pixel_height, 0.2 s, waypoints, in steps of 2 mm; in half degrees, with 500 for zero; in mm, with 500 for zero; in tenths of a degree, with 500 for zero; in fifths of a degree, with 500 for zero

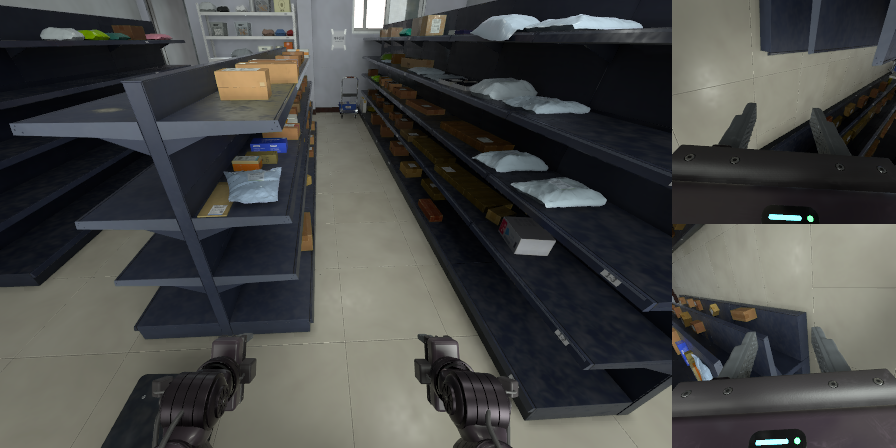R 189 553 312, 0 71 70, 0 70 -71, 60. L -191 552 313, 0 70 71, 0 -71 70, 60. Base. Head 0 34. Camera 1425, 0 57 82, 100 0 0

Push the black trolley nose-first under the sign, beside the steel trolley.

R424354436501500500500 L246353437500500500500 B459519498 E500501
